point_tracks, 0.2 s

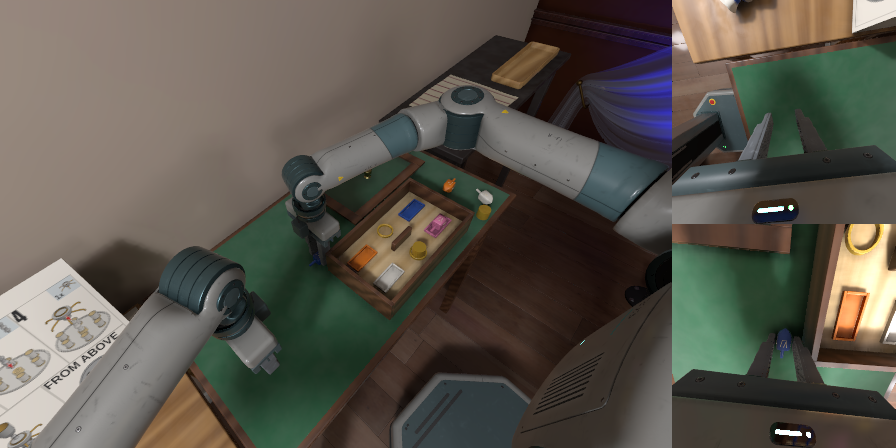R -41 76 809, 7 62 78, 67 55 -50, 33. L -128 227 562, 7 62 78, -72 -51 47, 42. Base. Camera 702, -7 -62 -78
0: (312.7, 223.7, 0.715)
1: (312.0, 247.3, 0.822)
2: (325.6, 259.7, 0.796)
10: (240.7, 328.5, 0.468)
11: (250.8, 341.5, 0.576)
12: (272.5, 366.4, 0.547)
base: (0.000, 0.000, 0.000)

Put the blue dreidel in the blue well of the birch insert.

0: (312.8, 224.9, 0.718)
1: (311.9, 248.2, 0.824)
2: (325.5, 260.7, 0.798)
10: (240.8, 328.5, 0.468)
11: (250.8, 341.6, 0.576)
12: (272.5, 366.4, 0.547)
